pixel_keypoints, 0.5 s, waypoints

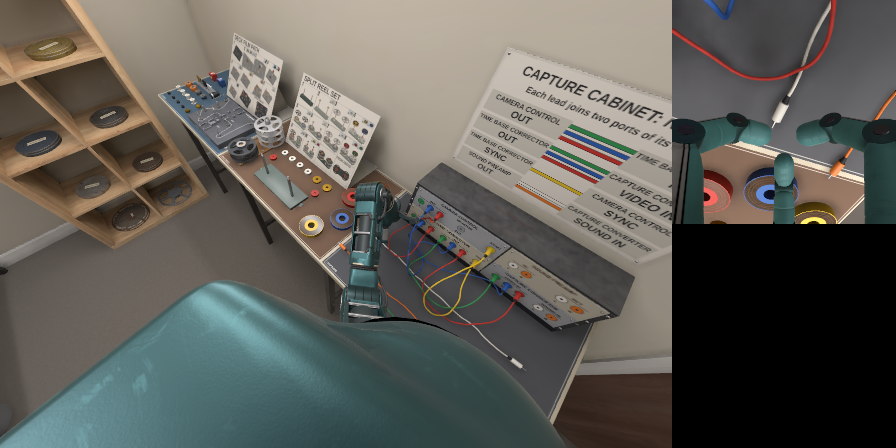R 145 23 815, 0 55 84, -83 47 -31, 26, tips 0 -21 136, 18 11 136, -19 11 137. Base. Camera 1614, 0 -55 -84

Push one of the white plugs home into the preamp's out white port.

R548498549549521544536532542t500497500i503502500m498501500 B500500500
